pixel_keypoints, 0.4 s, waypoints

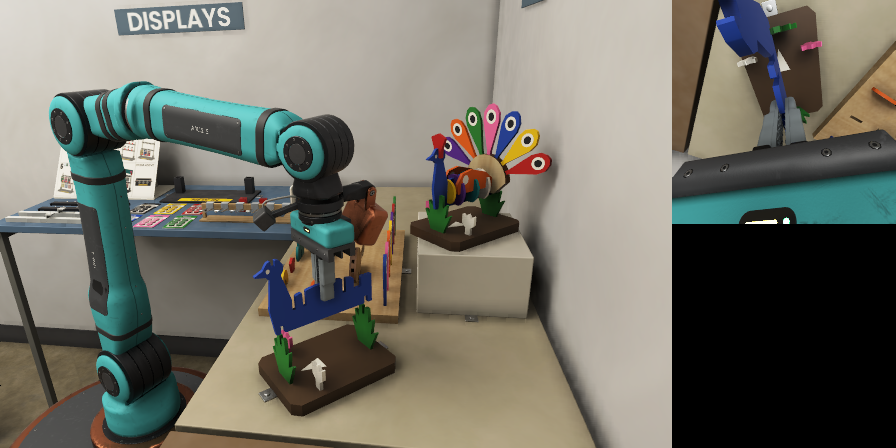R -18 103 734, 4 94 34, -54 -27 80, 5. Camera 1351, -4 -94 -35

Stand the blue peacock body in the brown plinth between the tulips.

R484498506491609509484601503
